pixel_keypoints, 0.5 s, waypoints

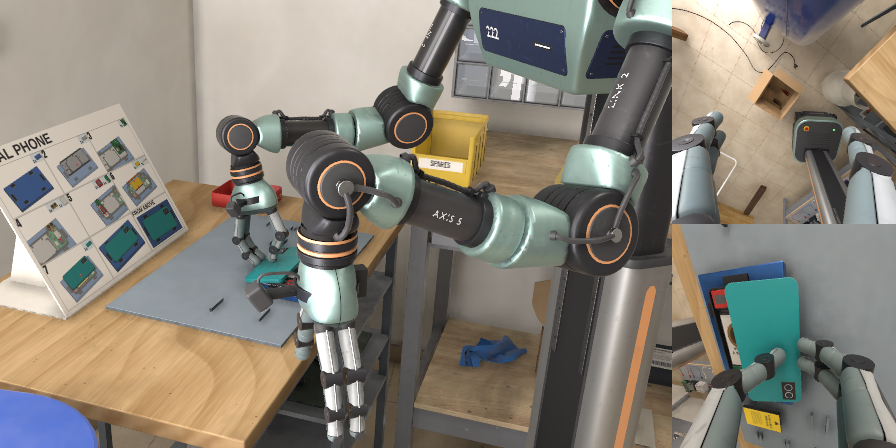R -128 58 1421, 22 94 28, -91 9 41, 12, tips 0 -7 145, 12 22 146, -12 22 146. L -14 169 795, -3 93 37, -33 -36 87, 126, tips 0 75 145, 12 -74 147, -12 -74 147. Base. Camera 629, 3 -93 -37

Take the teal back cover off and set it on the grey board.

R416456501436546502428546499t500506497i500494498m500493498 L489585500 B500500500
